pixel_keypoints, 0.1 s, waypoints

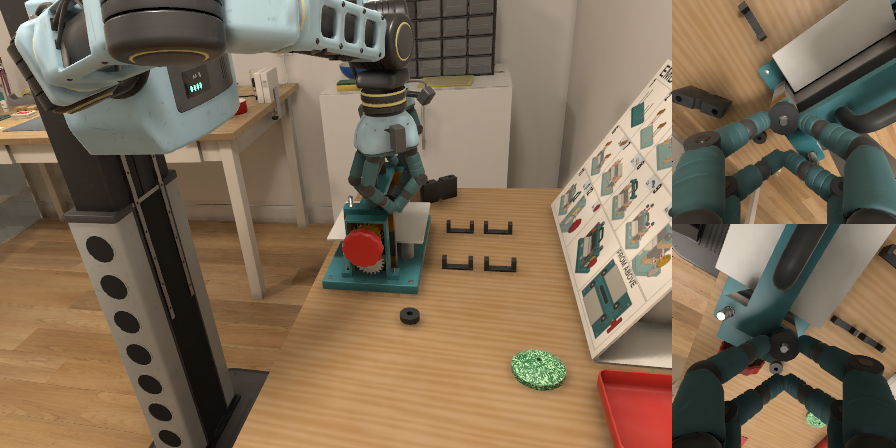R 78 -33 730, 10 88 46, 95 -22 21, 19, tips 19 -18 130, 19 18 131, -19 5 126, -19 -5 126. L 102 -125 902, 10 88 46, -73 38 -56, 19, tips 19 17 130, 19 -18 131, -19 -5 126, -19 5 126. Base. Camera 1257, -10 -88 -46

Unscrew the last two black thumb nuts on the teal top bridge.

R554343503552467499563458508t500502499i500496499m500498499r500502499 L550295493552400494556393493t500498499i500504498m500502499r500498499 B500500500
